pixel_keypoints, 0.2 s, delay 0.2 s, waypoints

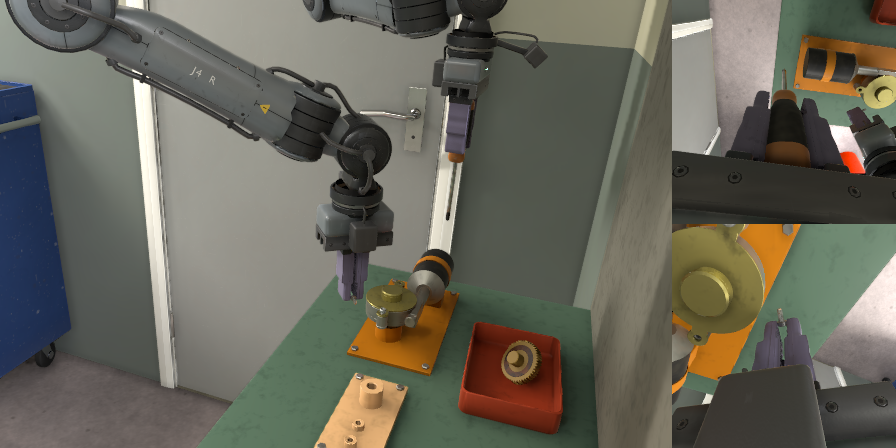R 21 91 823, -4 92 40, -96 8 -29, 8. L 181 -122 864, -4 91 40, -40 35 -85, 28. Base. Camera 461, 5 -92 -40

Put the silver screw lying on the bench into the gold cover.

R517437467527553479511556485 L631252500619378514622373486 B500500500
